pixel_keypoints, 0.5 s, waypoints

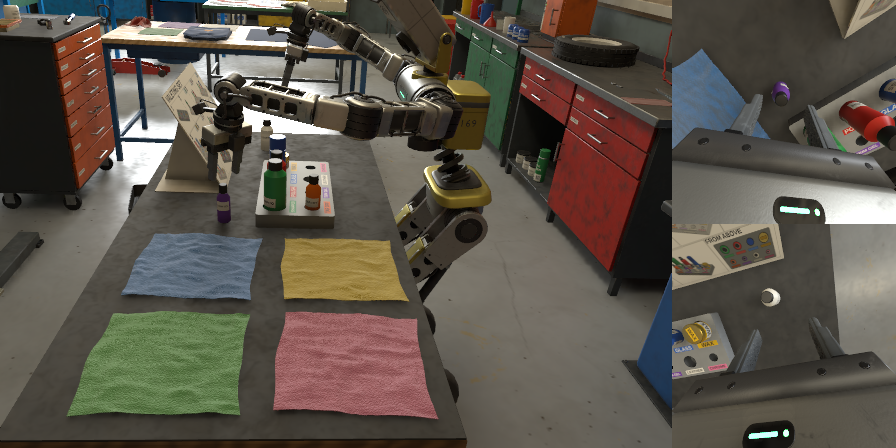R -163 -462 1813, -31 85 42, -6 -46 88, 66. L -268 -126 1348, -18 81 56, 67 -31 67, 58. Base. Camera 1474, 6 -89 -46

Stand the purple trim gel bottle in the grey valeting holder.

R459231500 L390405530399462528373475529 B500500500
